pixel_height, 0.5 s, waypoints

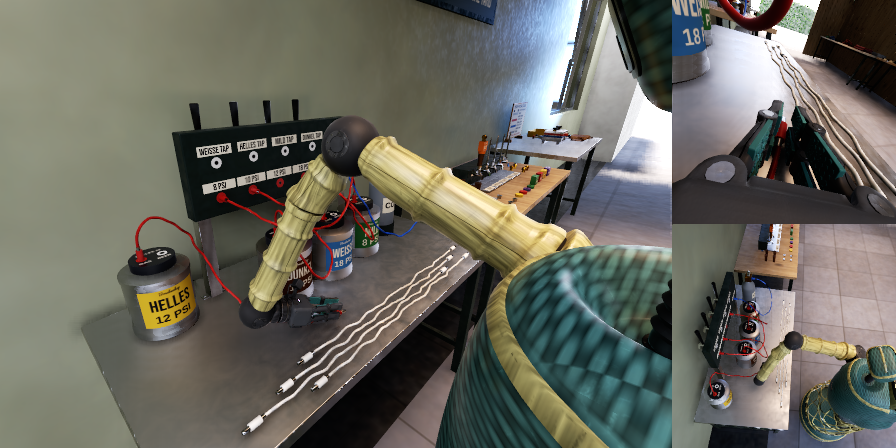R -8 602 777, 84 31 44, 46 0 -89, 14. Base. Camera 638, 0 39 92, 100 0 0

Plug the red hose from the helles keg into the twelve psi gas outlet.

R356312092493462497486 B500500500
